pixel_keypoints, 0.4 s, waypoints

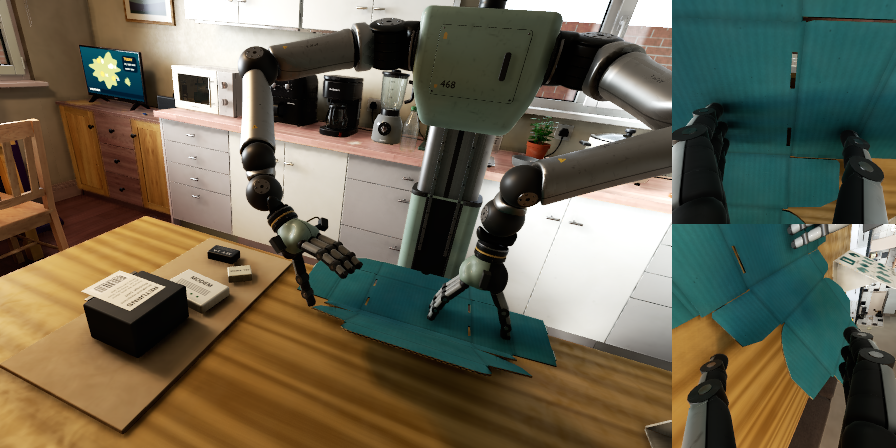R -16 118 692, 58 79 -20, 52 -55 -65, 126, tips 0 -76 145, 23 74 147, 0 74 147, -23 74 147. L 282 205 742, -16 94 31, 92 26 -29, 126, tips 0 77 144, 23 -75 146, 0 -73 147, -23 -74 147. Base. Camera 1313, 9 -90 -43

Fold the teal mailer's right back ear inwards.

R462521490479614493519565495t500501500i500499500m500499500r500499500 L645571510663662511597630507t500492503i500511504m500500500r500500500 B500500500
